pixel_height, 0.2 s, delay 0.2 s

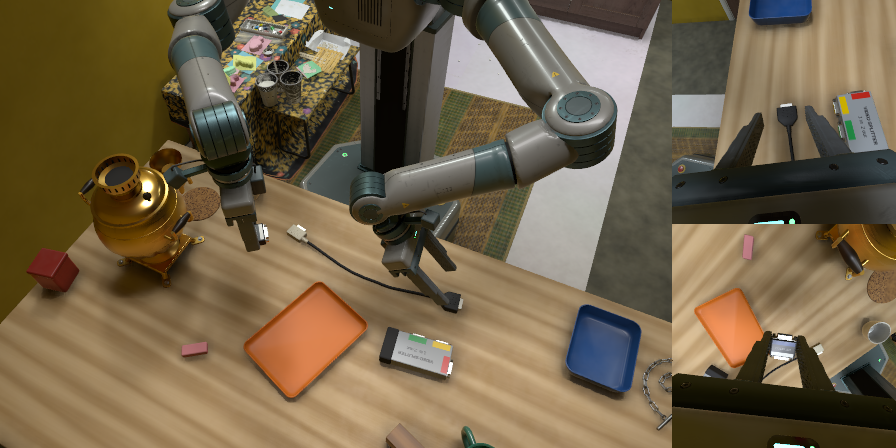R -189 790 549, -1 100 0, -20 0 98, 39. L 170 917 511, 55 82 -18, -31 0 -95, 66. Camera 988, -4 81 58, 100 4 0

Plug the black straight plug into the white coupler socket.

R250233198500500500490 L446288052500501501494
